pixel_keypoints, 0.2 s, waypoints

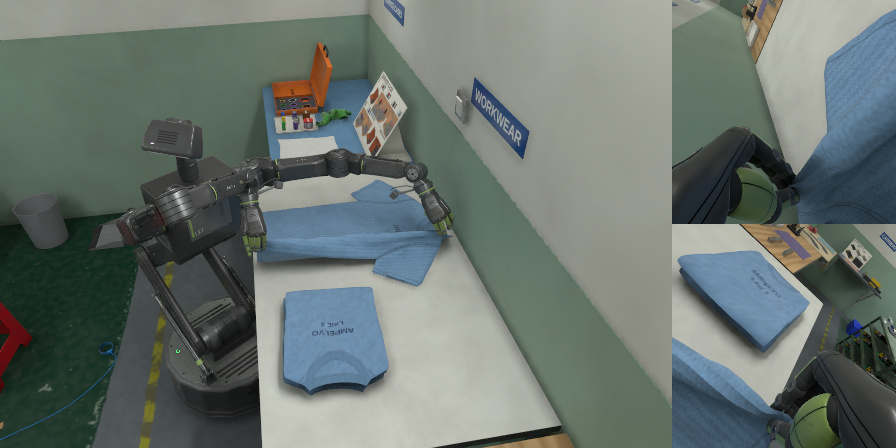R -238 74 1624, 3 79 61, 26 58 -77, 0, tips 16 29 123, 21 45 124, 3 44 124, -12 47 121, -28 88 110. L 364 24 1745, 44 68 58, -17 -57 80, 0, tips 16 -36 125, 22 -53 126, 7 -50 127, -12 -47 122, -28 -49 110. Base. Camera 1173, -2 -79 -61

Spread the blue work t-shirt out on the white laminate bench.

R421485499425529497426532502t504533486i497482490m502493496r500500500l500501500 L592472500602506497603509502t505460478i497522489m498514492r500499500l500500500 B500500500
